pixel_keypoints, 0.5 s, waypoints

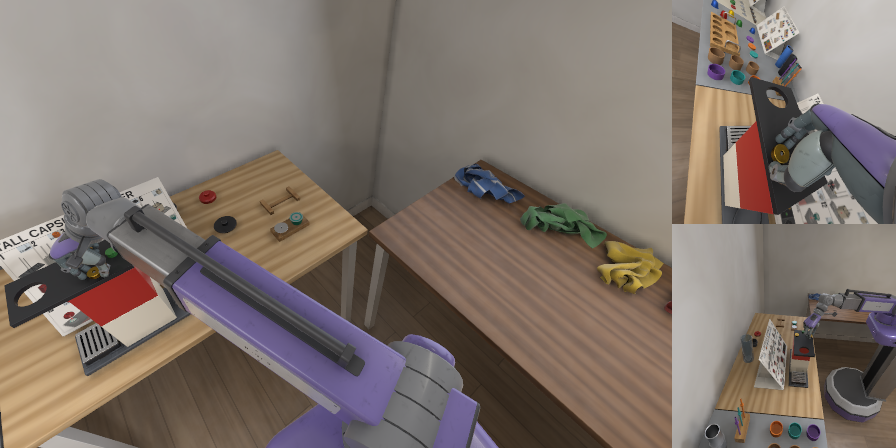R -522 103 692, 1 65 76, -100 -4 4, 28, tips 14 26 122, 24 69 123, 6 69 123, -8 30 73, -18 31 65. Base. Camera 894, 0 -66 -75

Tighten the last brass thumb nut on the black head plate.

R222517503272565511244574492t500500500i500500500m500500500r499501504l500502504 B500500500
